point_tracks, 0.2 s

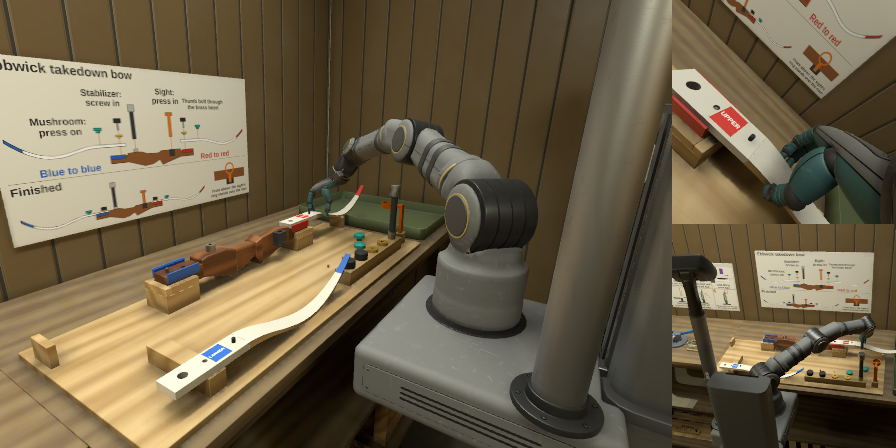R -50 -33 1145, -6 97 23, -85 -17 50, 31, tips 12 17 104, 17 61 105, 3 61 105. Base. Camera 388, 3 -96 -29
0: (320.1, 171.6, 1.117)
1: (325.3, 213.2, 1.132)
2: (311.2, 210.6, 1.157)
3: (0.012, 0.017, 0.104)
4: (0.017, 0.061, 0.105)
5: (0.003, 0.061, 0.105)
base: (0.000, 0.000, 0.000)

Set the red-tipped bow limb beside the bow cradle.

0: (320.2, 171.8, 1.118)
1: (323.2, 213.0, 1.136)
2: (313.2, 211.1, 1.154)
3: (0.013, 0.039, 0.098)
4: (0.017, 0.046, 0.101)
5: (0.003, 0.054, 0.103)
